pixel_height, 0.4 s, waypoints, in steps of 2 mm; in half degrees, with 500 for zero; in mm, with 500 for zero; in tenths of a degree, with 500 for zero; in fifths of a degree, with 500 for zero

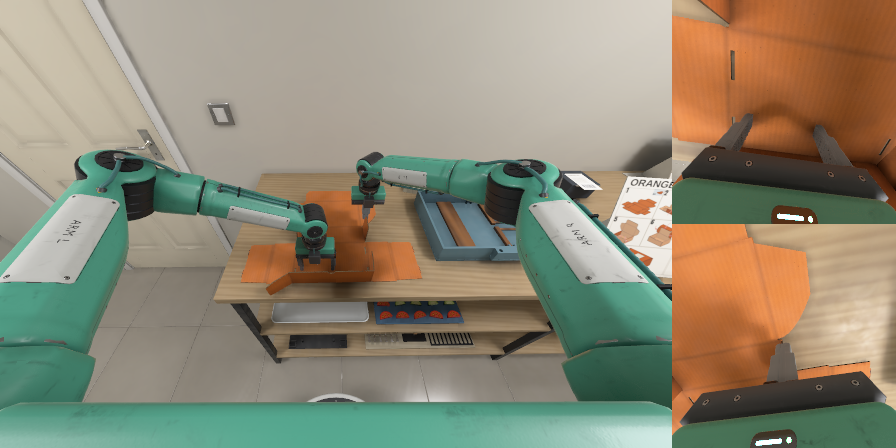R 109 574 601, 1 100 1, 100 -1 0, 0. L -61 620 409, 0 100 0, 100 0 0, 89. Base. Head 0 46. Camera 1494, 0 72 70, 100 0 0

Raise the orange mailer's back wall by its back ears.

R366217475511500500501 L316267432500500501501 B500500500
